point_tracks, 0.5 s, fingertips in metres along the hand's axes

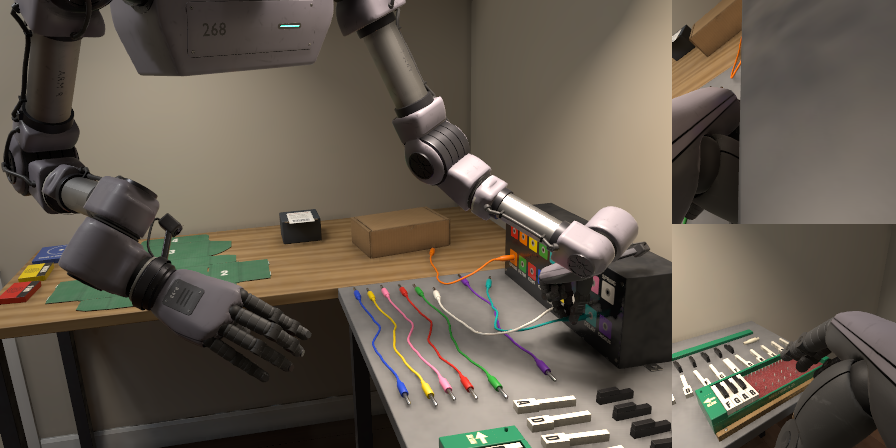R -84 137 748, 62 59 52, 66 -3 -75, 96, tips 15 -12 123, 26 105 124, 5 106 125, -16 106 122, -40 102 103. L 447 171 1157, 9 95 31, 33 26 -91, 5, tips 11 -33 125, 21 -53 126, 5 -53 125, -12 -43 56, -28 -40 51. Base. Camera 596, -6 -95 -29
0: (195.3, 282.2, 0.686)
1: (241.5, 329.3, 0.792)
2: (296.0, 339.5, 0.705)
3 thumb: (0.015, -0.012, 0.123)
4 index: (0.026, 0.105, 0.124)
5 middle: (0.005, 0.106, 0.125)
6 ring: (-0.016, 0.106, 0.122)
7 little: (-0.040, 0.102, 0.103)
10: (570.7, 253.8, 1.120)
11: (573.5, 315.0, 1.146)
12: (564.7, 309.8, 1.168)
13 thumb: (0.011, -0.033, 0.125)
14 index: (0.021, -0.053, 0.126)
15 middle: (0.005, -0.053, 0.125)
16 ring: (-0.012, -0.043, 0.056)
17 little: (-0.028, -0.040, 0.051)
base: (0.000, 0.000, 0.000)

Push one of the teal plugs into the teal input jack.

0: (195.2, 282.2, 0.686)
1: (241.5, 329.4, 0.792)
2: (295.9, 339.5, 0.705)
10: (570.8, 254.3, 1.120)
11: (576.6, 317.2, 1.138)
12: (561.9, 308.6, 1.176)
13 thumb: (0.015, -0.029, 0.124)
14 index: (0.022, -0.066, 0.125)
15 middle: (0.005, -0.066, 0.126)
16 ring: (-0.012, -0.040, 0.066)
17 little: (-0.027, -0.038, 0.059)
